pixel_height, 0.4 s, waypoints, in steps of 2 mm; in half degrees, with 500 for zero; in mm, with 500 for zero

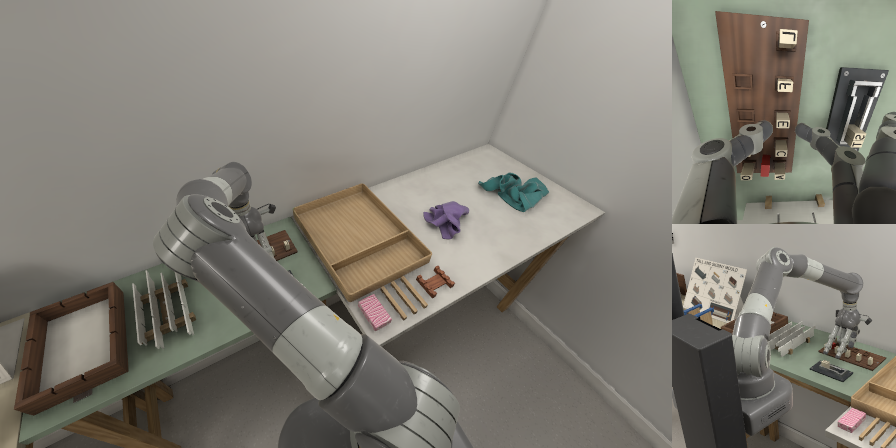R -273 776 627, 3 100 -5, 49 -6 -87, 30, tips 0 -28 176, 30 124 157, 0 26 178, -30 125 157. Camera 1702, 0 72 69, 100 0 0

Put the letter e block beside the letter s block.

R254253453500500500501t500500500i500500500m500500500r500500500
